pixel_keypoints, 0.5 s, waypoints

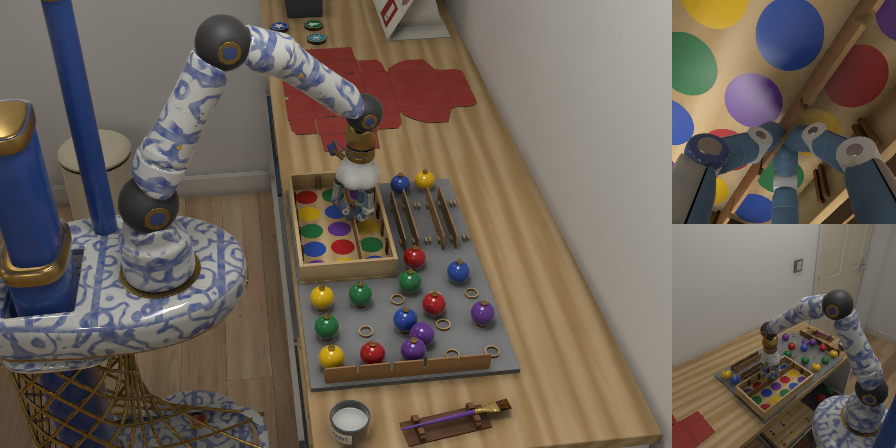R 39 -21 1832, -6 77 63, 99 -3 13, 0, tips 0 -9 147, 5 5 146, -7 5 145. Base. Camera 1191, 0 -78 -63

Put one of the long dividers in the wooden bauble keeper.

R522415500511484500524483500t500493500i506503500m497502500 B500500500
